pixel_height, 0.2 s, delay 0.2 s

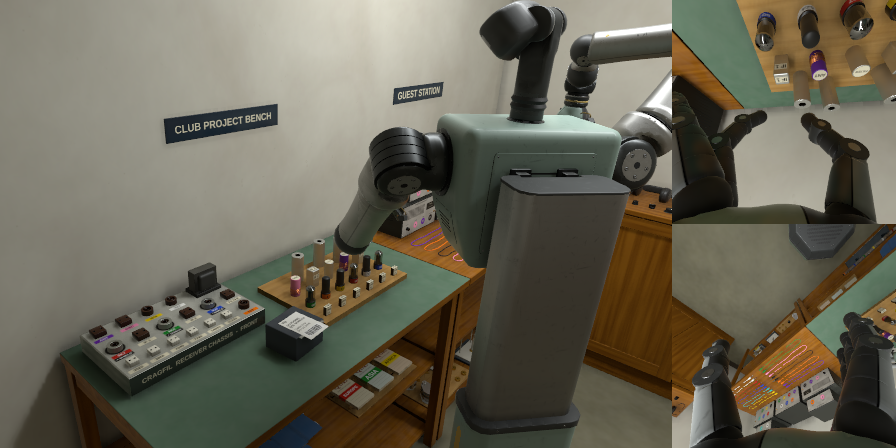R 655 345 1365, 0 100 0, -99 0 -14, 126, tips 0 -75 145, 23 74 147, 0 74 147, -23 74 147. L 149 638 1574, -35 84 41, -79 -3 -61, 39, tips 0 29 145, 23 -102 129, 0 -28 146, -23 -102 130. Base. Camera 845, 1 38 92, 100 -4 0

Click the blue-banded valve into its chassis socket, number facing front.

R563157500500500500500 L368227187496478492501t500500500i500500500m500500500r500500500 B500500500
